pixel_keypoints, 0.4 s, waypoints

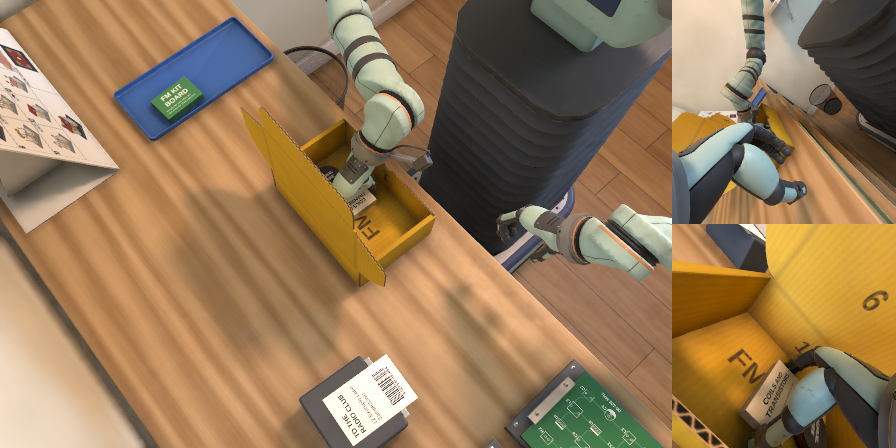R 23 -35 1064, 1 39 92, -78 58 -24, 81, tips 13 -12 102, 18 88 105, 3 90 105. L 277 30 907, -8 47 88, 67 68 -30, 35, tips 13 -15 104, 18 -63 105, 3 -63 105. Base. Camera 979, -1 -40 -92

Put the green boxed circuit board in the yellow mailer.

R509372422t499501500i500502500m500501500 L716470500700550499670509501t500499500i500500500m500500500
